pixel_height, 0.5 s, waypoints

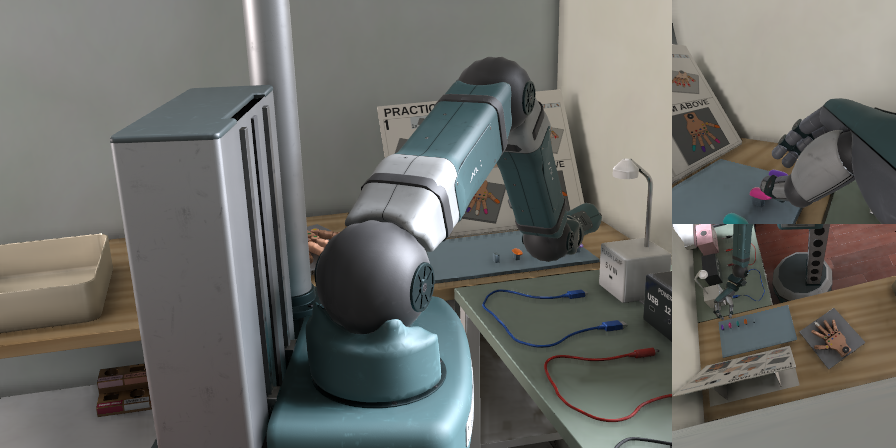R 398 524 1414, -4 56 83, 91 -32 27, 22, tips 15 28 124, 21 65 125, 4 65 125. Base. Camera 591, -2 32 95, 100 6 0

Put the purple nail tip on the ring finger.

R582238053499503498499t500500500i500500500m500500500 B500500500
